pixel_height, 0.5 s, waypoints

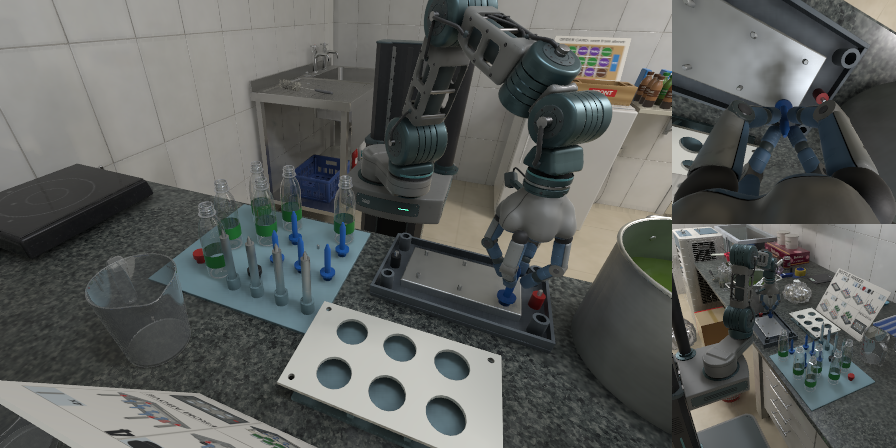R 314 381 434, 2 100 -4, 70 -4 -71, 19, tips 0 -19 157, 19 0 157, 0 19 158, -19 0 157. Base. Camera 484, 1 55 84, 100 -1 0

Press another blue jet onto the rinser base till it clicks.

R516261126500500500508t500495500i504500500m500504500r495500500 B500500500
